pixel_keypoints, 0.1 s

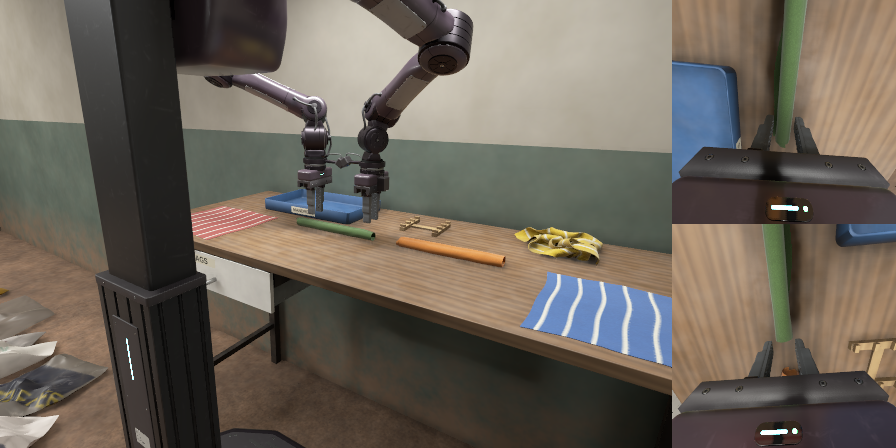R 95 -20 1078, 0 96 28, 55 -24 80, 31. L -61 -46 1180, 0 96 29, -55 24 -80, 29. Base. Camera 1202, 0 -96 -28

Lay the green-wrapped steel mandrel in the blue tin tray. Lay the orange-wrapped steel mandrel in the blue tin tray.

R548425481541495478551487485 L480416497475479493487473500 B500500500
